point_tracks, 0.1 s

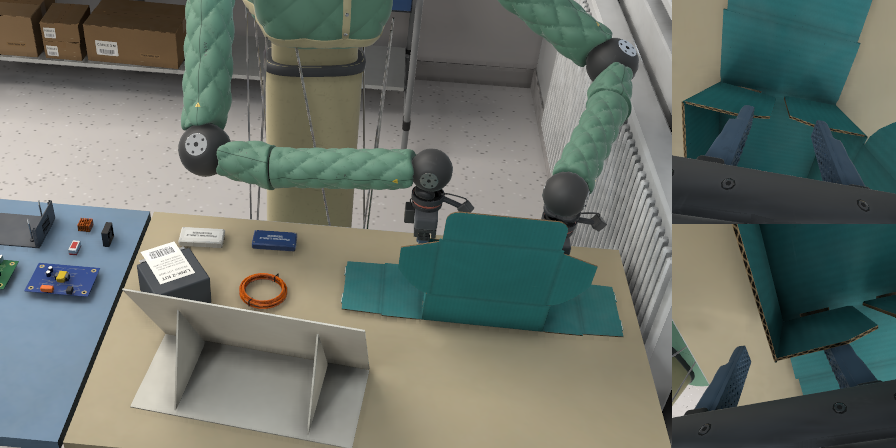R 188 54 1912, -4 79 61, -9 60 -79, 70. L 439 105 1810, -4 78 62, -10 61 -78, 58. Base. Camera 2147, 4 -78 -63
0: (425.9, 203.6, 1.839)
1: (420.5, 235.0, 1.948)
2: (420.1, 260.4, 1.876)
10: (556.0, 228.6, 1.736)
11: (546.5, 285.8, 1.780)
12: (543.3, 261.2, 1.841)
base: (0.000, 0.000, 0.000)

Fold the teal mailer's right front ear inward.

0: (442.7, 205.3, 1.832)
1: (436.3, 241.0, 1.927)
2: (436.3, 255.7, 1.888)
10: (554.8, 234.4, 1.744)
11: (545.0, 291.2, 1.789)
12: (541.9, 265.5, 1.851)
